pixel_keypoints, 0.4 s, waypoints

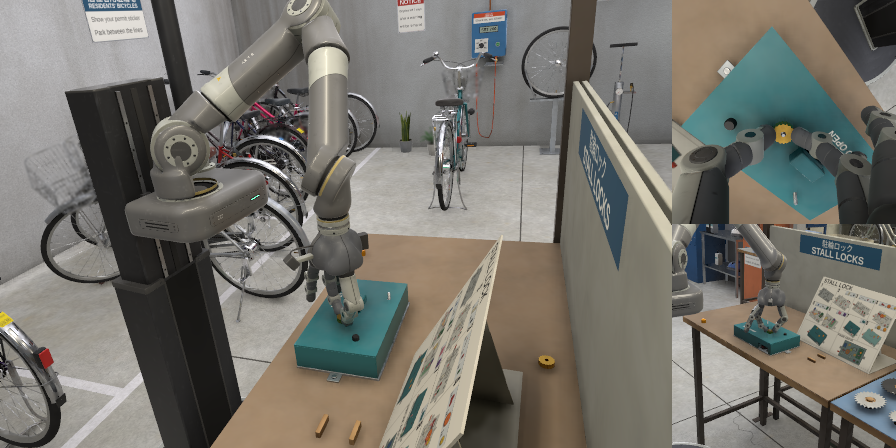R 13 170 955, 9 91 40, -41 -33 85, 16, tips 0 -21 174, 30 95 177, 0 18 177, -30 94 176. Base. Camera 599, -10 -92 -38

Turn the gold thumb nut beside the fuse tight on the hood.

R501546501515632505496624496t500496500i500500500m500504500r500501500 B500500500
